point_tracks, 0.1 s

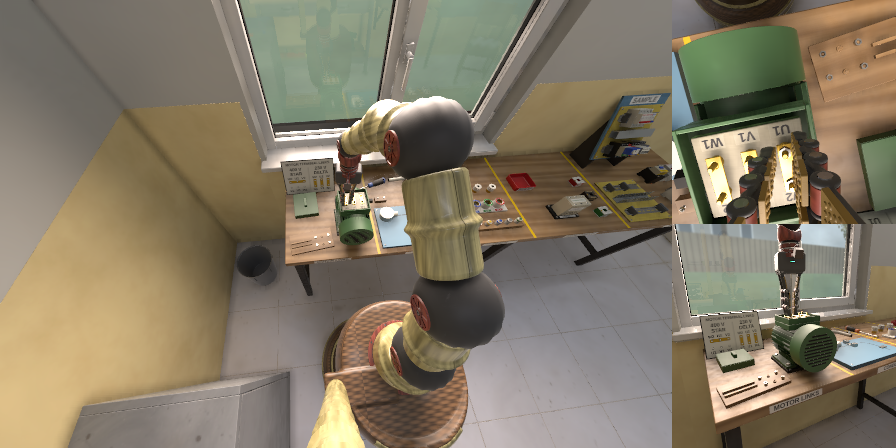R 45 -101 924, 0 52 85, -100 -4 2, 14. Camera 950, 0 -52 -86
0: (347.2, 178.3, 0.822)
1: (349.9, 198.7, 0.924)
2: (341.7, 198.4, 0.925)

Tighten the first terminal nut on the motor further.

0: (347.1, 179.6, 0.827)
1: (349.8, 199.7, 0.928)
2: (341.7, 199.4, 0.929)
